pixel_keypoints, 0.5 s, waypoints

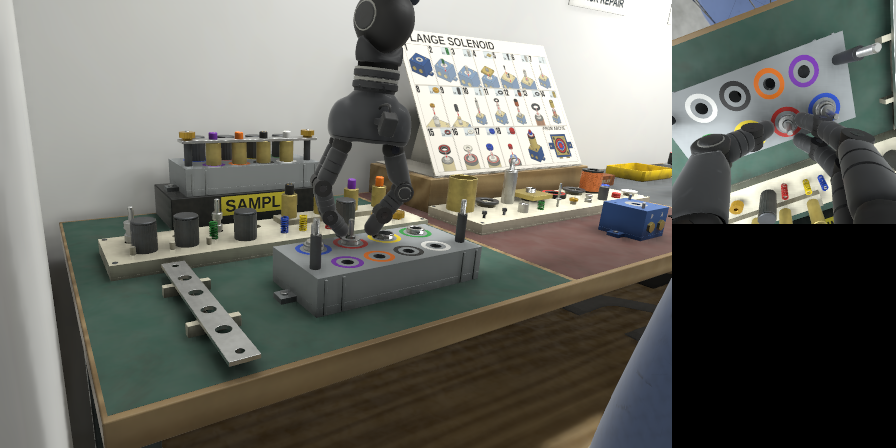R 29 -4 676, -12 96 27, -98 -7 -18, 25, tips 0 -24 176, 15 23 178, -15 24 178. Base. Camera 268, 4 -96 -28

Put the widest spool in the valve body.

R532348494537480494503476493t500499500i500500500m500500500
